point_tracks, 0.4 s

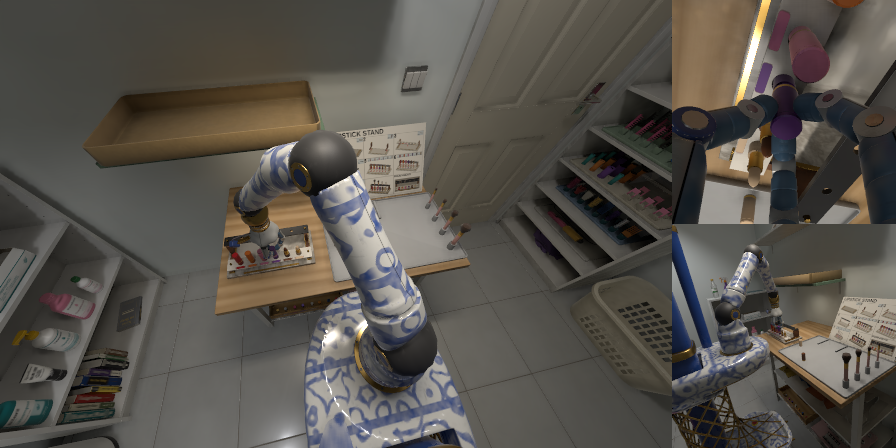R -223 88 779, 0 58 82, -2 -82 57, 14, tips 0 -13 146, 14 8 146, -14 8 146. Base. Head -11 54. Camera 771, 0 -59 -80
0: (261.8, 229.2, 0.680)
1: (270.2, 252.6, 0.769)
2: (271.6, 244.0, 0.788)
3: (0.000, -0.013, 0.146)
4: (0.014, 0.008, 0.146)
5: (-0.014, 0.008, 0.146)
base: (0.000, 0.000, 0.000)
head: (-0.199, 0.934)

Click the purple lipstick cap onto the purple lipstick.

0: (262.6, 231.3, 0.688)
1: (271.1, 252.4, 0.781)
2: (271.9, 247.3, 0.792)
3: (0.000, 0.005, 0.136)
4: (-0.008, -0.005, 0.132)
5: (0.009, -0.007, 0.130)
head: (-0.197, 0.934)
